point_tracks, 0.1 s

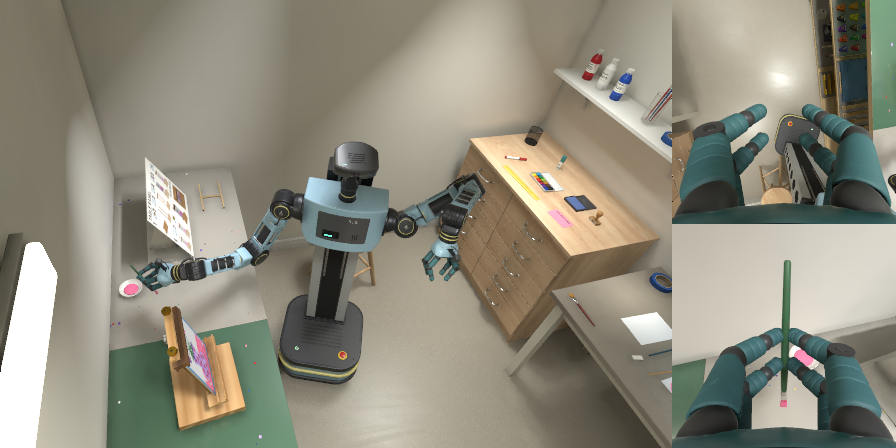R -718 202 1670, -96 16 23, 3 -77 64, 1, tips 19 -7 131, 19 10 131, -19 9 130, -19 -8 130. L 341 169 1504, -15 88 45, -97 -4 -25, 36, tips 19 26 131, 19 -26 131, -19 -26 131, -19 26 131. Base. Camera 1589, 12 -70 -70
0: (170.8, 272.9, 1.642)
1: (141.9, 279.4, 1.664)
2: (143.6, 274.8, 1.677)
3: (0.019, -0.007, 0.131)
4: (0.019, 0.010, 0.131)
5: (-0.019, 0.009, 0.130)
6: (-0.019, -0.008, 0.130)
10: (445.6, 242.5, 1.450)
11: (428.8, 273.1, 1.497)
12: (443.8, 273.3, 1.511)
13: (0.019, 0.026, 0.131)
14: (0.019, -0.026, 0.131)
15: (-0.019, -0.026, 0.131)
16: (-0.019, 0.026, 0.131)
base: (0.000, 0.000, 0.000)

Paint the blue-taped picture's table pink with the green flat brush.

0: (155.4, 268.0, 1.664)
1: (128.6, 272.6, 1.695)
2: (131.1, 268.5, 1.709)
3: (0.019, 0.019, 0.115)
4: (0.018, -0.028, 0.102)
5: (-0.020, -0.029, 0.100)
6: (-0.020, 0.029, 0.100)
10: (445.5, 242.5, 1.450)
11: (428.6, 273.2, 1.497)
12: (443.8, 273.3, 1.511)
14: (0.019, -0.027, 0.131)
15: (-0.019, -0.026, 0.132)
